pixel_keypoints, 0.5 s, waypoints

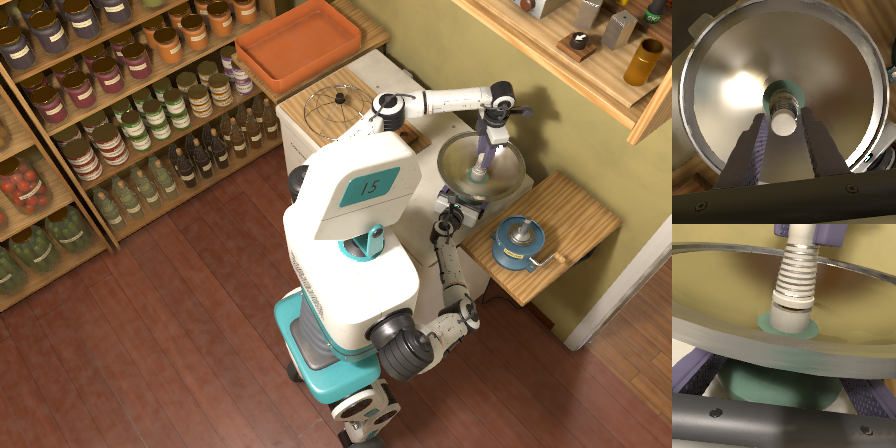R 435 -129 1900, 50 -61 61, 86 42 -29, 110. L 442 -200 1807, 2 53 85, 16 84 -52, 40. Base. Camera 1582, -2 -53 -85

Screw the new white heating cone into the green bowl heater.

R622474503618429502653452504 L653360501655403506635396495 B500500500
